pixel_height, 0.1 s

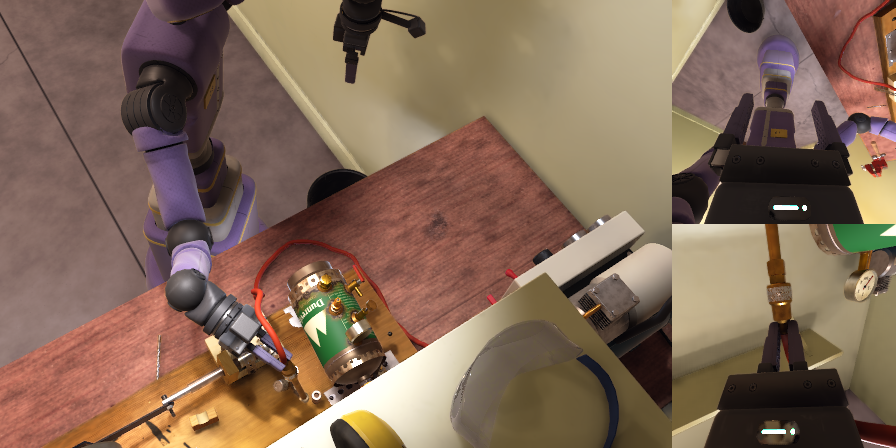R -28 1024 324, 82 22 -53, 55 -4 84, 9. L 86 940 850, 0 100 0, -22 0 -97, 68. Camera 1281, 5 88 48, 100 -5 0

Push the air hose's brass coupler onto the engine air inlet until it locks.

R281357258499499500525 L354059340500500500500
